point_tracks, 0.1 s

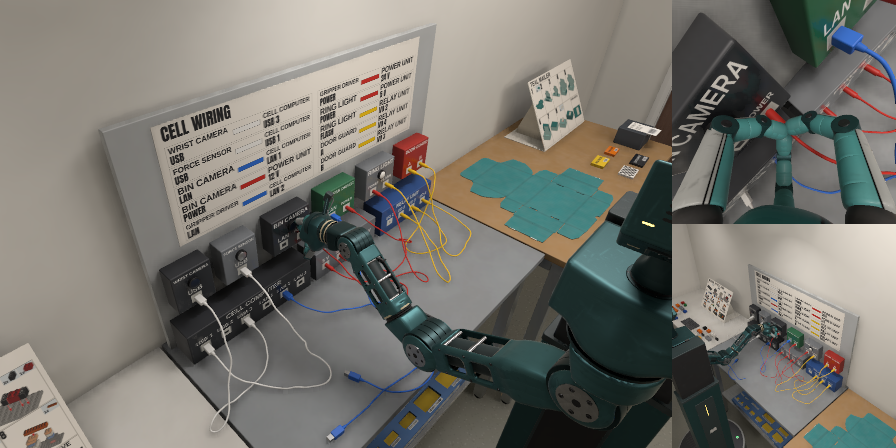R -73 40 1264, -29 19 94, 70 71 7, 0, tips 0 -5 134, 9 5 138, -9 5 138. Base. Camera 976, 1 -79 -61
0: (319.4, 229.8, 1.151)
1: (305.0, 235.1, 1.263)
2: (310.3, 240.5, 1.265)
3: (0.000, -0.005, 0.134)
4: (0.009, 0.005, 0.138)
5: (-0.009, 0.005, 0.138)
base: (0.000, 0.000, 0.000)

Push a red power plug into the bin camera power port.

0: (319.9, 229.8, 1.150)
1: (304.9, 234.5, 1.261)
2: (312.2, 241.8, 1.263)
3: (0.000, -0.016, 0.136)
4: (0.013, 0.008, 0.136)
5: (-0.014, 0.008, 0.136)
